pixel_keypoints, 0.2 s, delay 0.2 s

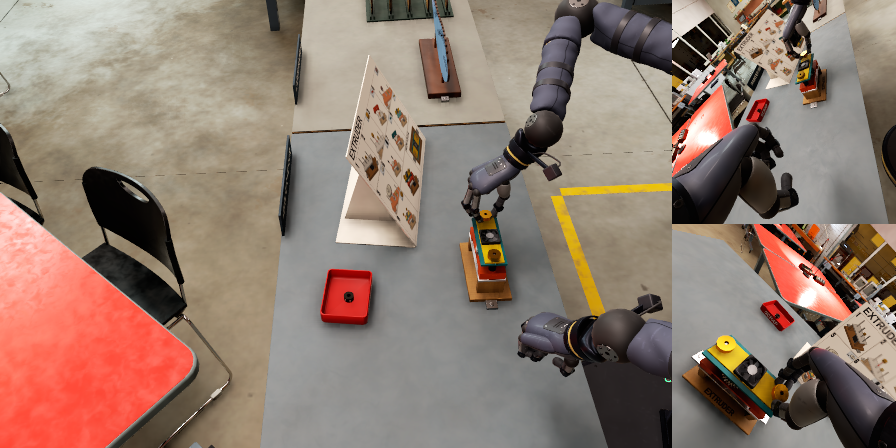R 324 -22 1359, 7 71 70, -99 16 -6, 18, tips 15 28 124, 24 61 125, 6 62 125, -10 43 56, -22 42 51. L 353 227 1055, 7 71 70, 56 55 -62, 13, tips 17 -27 106, 17 -68 108, 7 -43 74, -10 -40 66, -21 -39 59. Base. Camera 1923, -7 -71 -70

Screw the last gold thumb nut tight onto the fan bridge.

R645429492650490493630494493t500498500i500503500m500503500r500500500l500500500 L720634500t501500501i501500500m500500500r500500500l500500500 B500500500
